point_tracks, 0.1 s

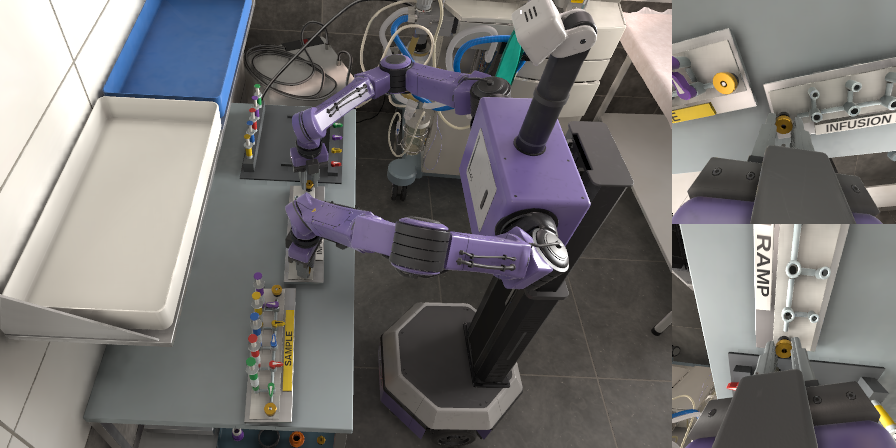R -76 -117 1525, -4 63 78, -96 19 -21, 23. L -75 109 1341, -4 63 78, 37 -71 60, 24. Camera 1159, 4 -63 -78
0: (308.2, 150.2, 1.432)
1: (315.3, 180.0, 1.529)
2: (300.6, 182.7, 1.520)
10: (304.8, 237.6, 1.247)
11: (308.3, 260.3, 1.354)
12: (301.1, 273.8, 1.328)

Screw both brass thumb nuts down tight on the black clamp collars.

0: (308.1, 150.8, 1.433)
1: (311.3, 182.8, 1.525)
2: (304.6, 181.0, 1.528)
10: (304.6, 238.0, 1.248)
11: (308.2, 265.5, 1.345)
12: (301.4, 269.1, 1.338)
